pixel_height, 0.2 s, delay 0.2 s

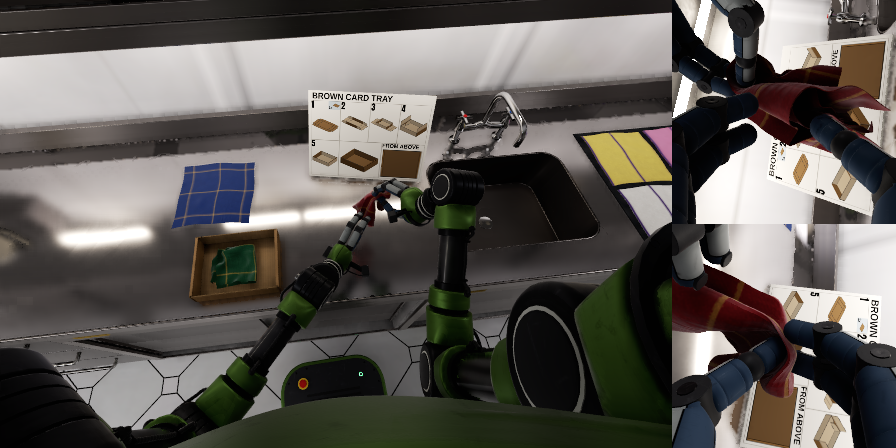R 115 657 447, -59 52 62, -19 -84 51, 0, tips 0 -7 143, 12 9 146, -12 8 145. L 70 708 393, 52 -8 85, 4 100 7, 35, tips 0 26 145, 12 -25 146, -12 -25 146. Base. Camera 928, 0 88 48, 100 0 0

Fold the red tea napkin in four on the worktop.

R379195271t500506498i500493497m500495498 L365218222500500500501t500501500i500500500m500500500 B500500500
